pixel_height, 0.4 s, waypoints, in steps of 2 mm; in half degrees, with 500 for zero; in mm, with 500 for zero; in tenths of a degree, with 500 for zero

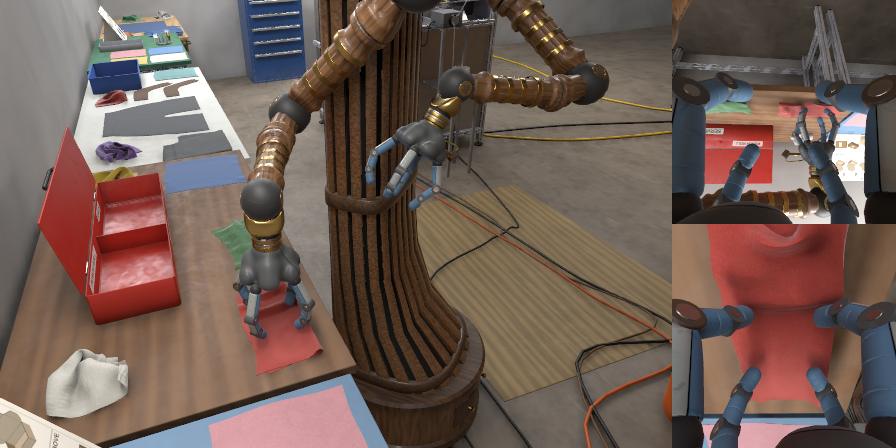R -155 716 835, 0 100 0, 90 0 -43, 95, tips 0 -58 179, 57 0 178, 0 56 179, -57 0 178. L 121 550 1087, -52 82 -24, 82 41 -40, 100, tips 0 60 179, 60 0 179, 0 -59 179, -60 0 179. Base. Camera 1599, -2 51 86, 100 3 0

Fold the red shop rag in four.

R275317435500500500501t500501500i500500500m500501500r500500500 L392189525500500500501t500500500i500500500m500500500r500500500 B500500500
